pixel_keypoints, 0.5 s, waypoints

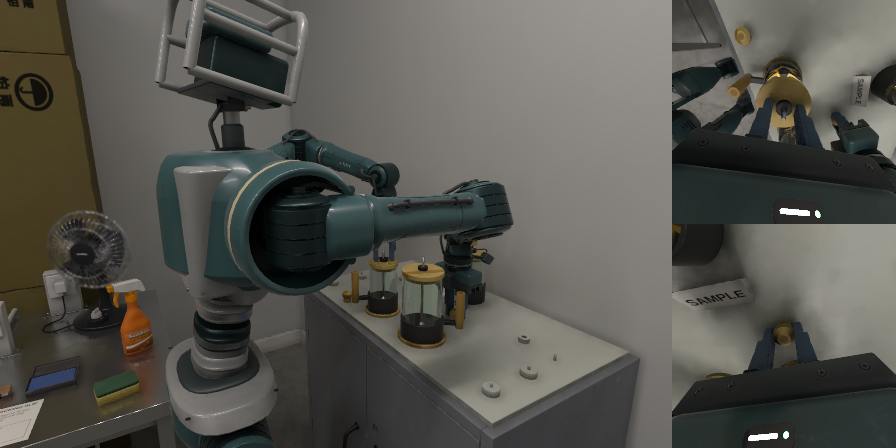R 298 221 986, 2 97 24, 53 19 -83, 26. L 124 83 1023, 3 97 23, 100 -3 2, 30. Base. Camera 487, -2 -97 -23

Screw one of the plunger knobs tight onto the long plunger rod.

R620563500614628489621633511 L545460493557528494535529493 B500500500
